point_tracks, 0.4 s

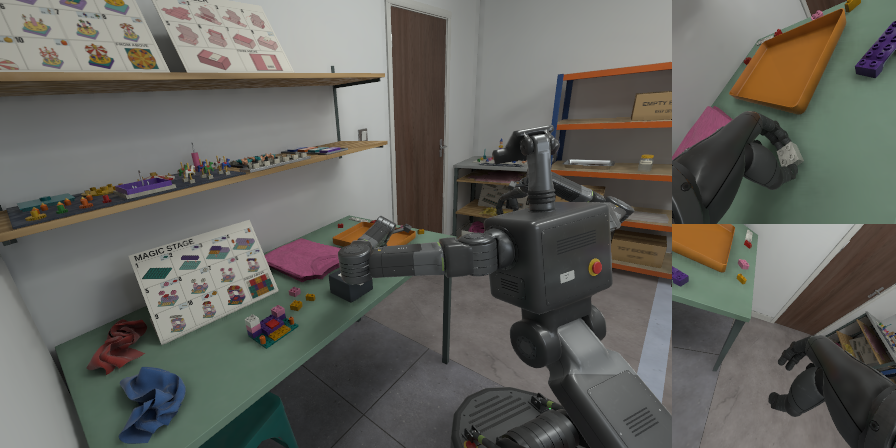R 744 -33 1400, 9 93 34, -35 -29 89, 44, tips 15 17 125, 24 76 125, 6 76 125, -10 40 66, -21 39 60. L 187 161 1356, 9 94 34, 22 31 -92, 26, tips 16 -24 124, 23 -66 125, 6 -65 126, -10 -40 63, -21 -39 57. Base. Camera 648, -9 -94 -34
0: (508.6, 188.7, 1.359)
1: (512.3, 217.5, 1.371)
2: (500.2, 213.6, 1.428)
3: (0.015, 0.017, 0.125)
4: (0.024, 0.076, 0.125)
5: (0.006, 0.076, 0.125)
6: (-0.010, 0.040, 0.066)
7: (-0.021, 0.039, 0.060)
10: (378.1, 234.8, 1.315)
11: (381.4, 263.5, 1.334)
12: (377.5, 258.9, 1.377)
13: (0.016, -0.024, 0.124)
14: (0.023, -0.066, 0.125)
15: (0.006, -0.065, 0.126)
16: (-0.010, -0.040, 0.063)
17: (-0.021, -0.039, 0.057)
base: (0.000, 0.000, 0.000)

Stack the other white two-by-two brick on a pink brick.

0: (508.6, 188.7, 1.359)
1: (512.3, 217.5, 1.371)
2: (500.3, 213.5, 1.428)
4: (0.023, 0.076, 0.125)
7: (-0.021, 0.039, 0.059)
10: (375.6, 225.6, 1.294)
11: (378.6, 254.1, 1.320)
12: (375.7, 251.1, 1.349)
13: (0.017, -0.050, 0.116)
14: (0.022, -0.053, 0.121)
15: (0.006, -0.051, 0.120)
16: (-0.010, -0.040, 0.059)
17: (-0.021, -0.040, 0.053)
